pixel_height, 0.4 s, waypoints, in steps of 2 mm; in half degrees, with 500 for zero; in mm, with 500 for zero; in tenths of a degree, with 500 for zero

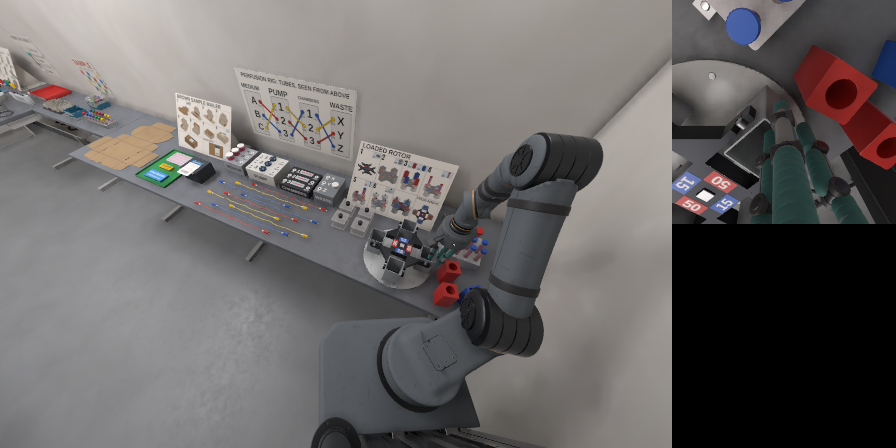R 372 736 407, -1 100 1, 90 1 -43, 25. Base. Camera 1632, 0 79 61, 100 0 0

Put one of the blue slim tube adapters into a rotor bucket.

R442251476 B500500500
